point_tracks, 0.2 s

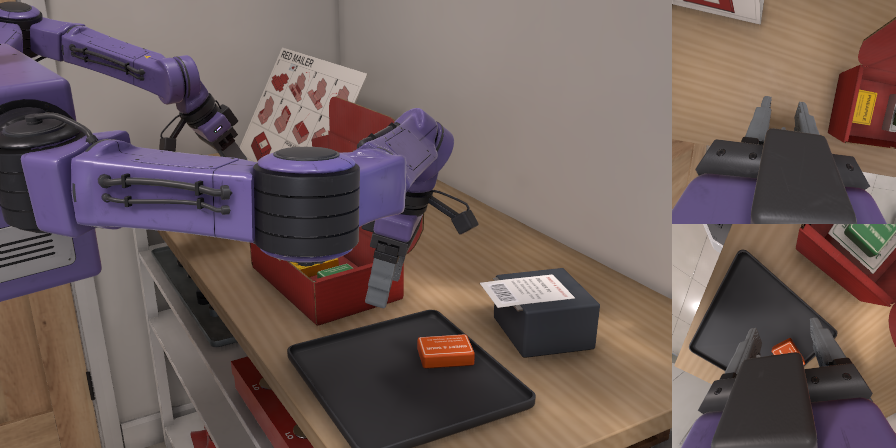R 68 83 1057, -17 88 44, 29 -38 88, 71. L -184 -111 1447, 47 69 56, 49 32 -81, 36. Base. Camera 596, -3 -92 -39
0: (401.4, 206.0, 1.004)
1: (375.3, 297.8, 1.017)
2: (390.7, 268.3, 1.097)
10: (203.7, 117.0, 1.380)
11: (244.8, 168.8, 1.425)
12: (233.5, 161.1, 1.470)
base: (0.000, 0.000, 0.000)

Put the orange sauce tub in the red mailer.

0: (451.3, 212.7, 0.987)
1: (432.5, 308.8, 0.992)
2: (428.0, 277.1, 1.076)
10: (204.0, 117.1, 1.380)
11: (245.1, 168.9, 1.425)
12: (233.7, 161.2, 1.470)
